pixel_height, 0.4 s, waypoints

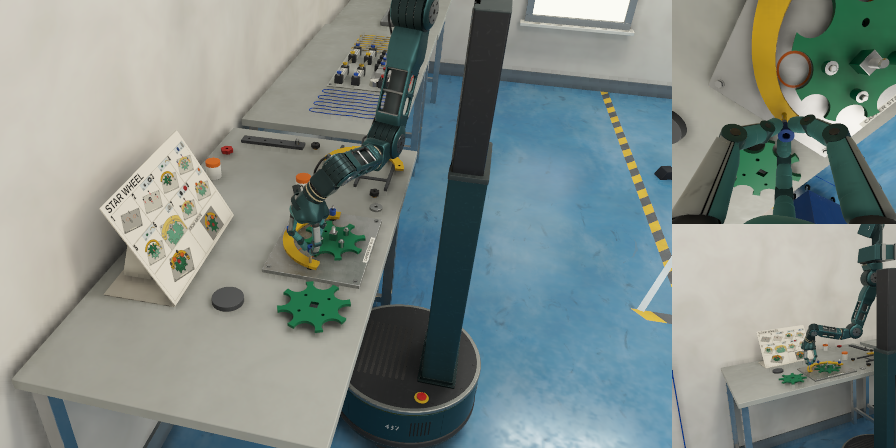R -47 972 1341, 0 100 0, 99 0 -12, 12, tips 0 -11 152, 12 7 152, -16 9 152. Base. Camera 1053, 1 56 83, 100 -2 0

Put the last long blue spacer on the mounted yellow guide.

R308252060500500500488t499511494i484494491m517490490 B500500500
